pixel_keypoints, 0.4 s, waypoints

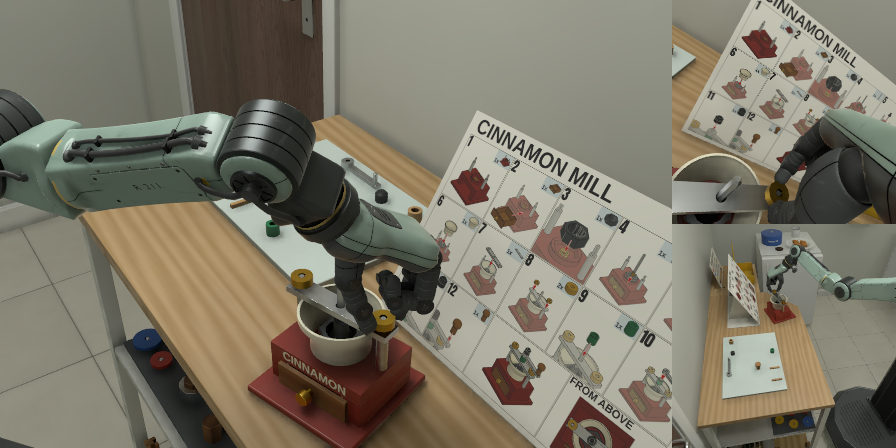R 50 97 793, 0 84 55, 94 -19 29, 8, tips 16 39 149, 24 78 150, 8 54 85, -14 51 74. Base. Camera 668, 0 -83 -55

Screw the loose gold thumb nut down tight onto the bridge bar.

R549494500530637499558626501t506496499i496505500m500500500r500500500 B500500500
